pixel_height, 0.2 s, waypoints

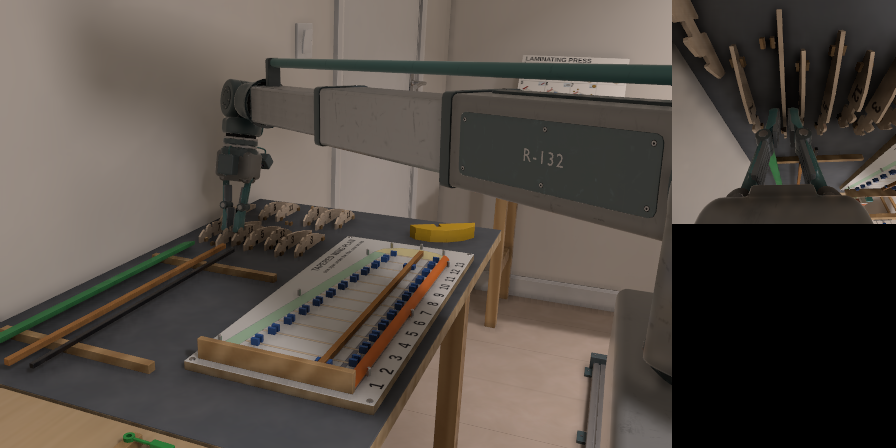R -184 368 1199, -8 98 -19, 92 0 -40, 10. Camera 397, 1 29 96, 100 -2 0

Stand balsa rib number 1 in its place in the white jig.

R232223028500500500490
